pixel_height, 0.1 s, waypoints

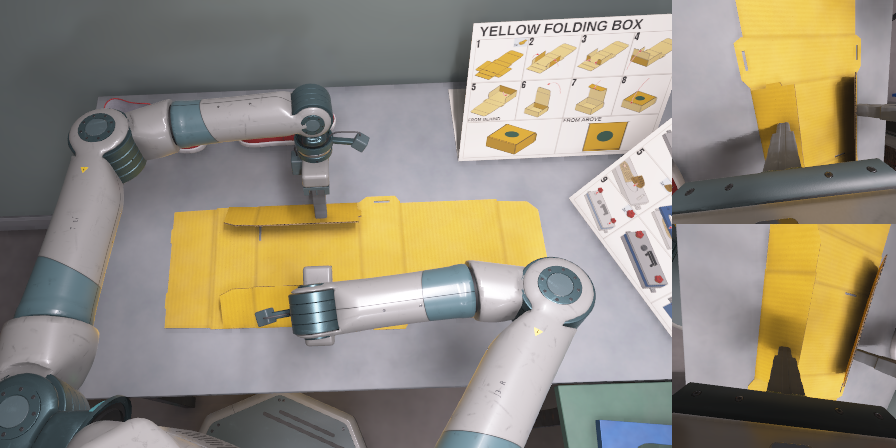R -52 1027 262, 0 95 31, -3 -31 95, 0. L -59 1026 447, 2 95 -30, 3 -30 -95, 0. Base. Camera 1080, -3 93 38, 100 3 0

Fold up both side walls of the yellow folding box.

R323295038500500500500 L320218039499500500500 B500500500
